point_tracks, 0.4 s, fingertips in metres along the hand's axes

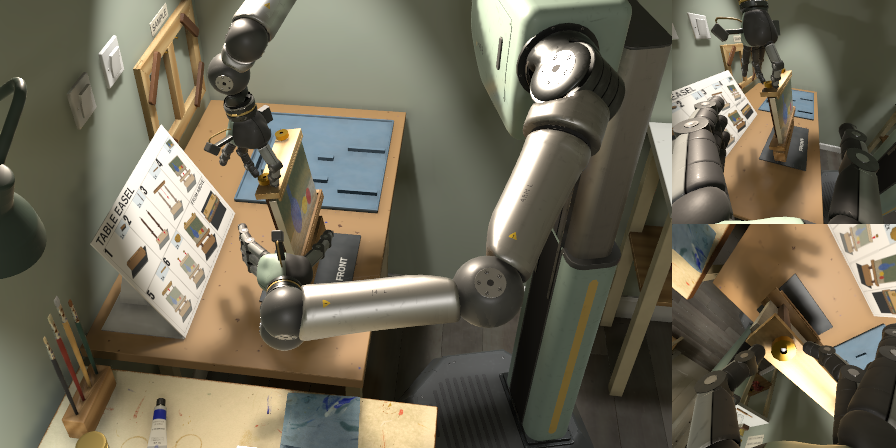R -145 -99 1509, 21 75 63, -69 -35 64, 44, tips 0 -31 145, 23 103 129, 0 30 147, -23 100 131. L -89 27 1331, -5 -54 84, 100 -5 3, 126, tips 0 76 145, 23 -74 147, 0 -74 147, -23 -74 147. Base. Camera 1249, -3 -75 -66
0: (245.7, 124.3, 1.434)
1: (272.7, 178.8, 1.489)
2: (252.9, 169.2, 1.530)
3 thumb: (0.000, -0.031, 0.145)
4 index: (0.023, 0.103, 0.129)
5 middle: (0.000, 0.030, 0.147)
6 ring: (-0.023, 0.100, 0.131)
10: (284.0, 278.7, 1.230)
11: (325.8, 236.0, 1.332)
12: (243.4, 240.1, 1.329)
13 thumb: (0.000, 0.076, 0.145)
14 index: (0.023, -0.074, 0.147)
15 middle: (0.000, -0.074, 0.147)
16 ring: (-0.023, -0.074, 0.147)
base: (0.000, 0.000, 0.000)

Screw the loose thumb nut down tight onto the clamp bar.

0: (245.6, 123.9, 1.434)
1: (268.6, 177.0, 1.495)
2: (256.7, 170.5, 1.522)
3 thumb: (0.000, -0.019, 0.145)
4 index: (0.023, 0.102, 0.129)
5 middle: (0.000, 0.017, 0.147)
6 ring: (-0.023, 0.102, 0.129)
10: (284.0, 278.5, 1.230)
11: (325.8, 235.9, 1.333)
12: (243.4, 240.0, 1.329)
